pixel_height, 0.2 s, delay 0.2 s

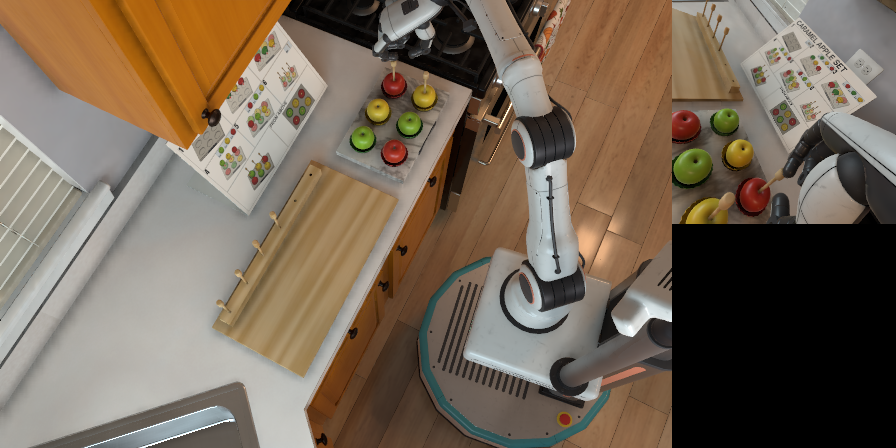R 56 1313 926, -2 100 -1, -99 -2 -16, 11, tips 24 43 155, 25 89 155, 9 62 105, -14 57 94, -30 56 84. Base. Camera 1460, -8 93 35, 100 8 0

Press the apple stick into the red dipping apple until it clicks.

R391063163500500498504t500500500i498507505m500500500r500500500l500500500
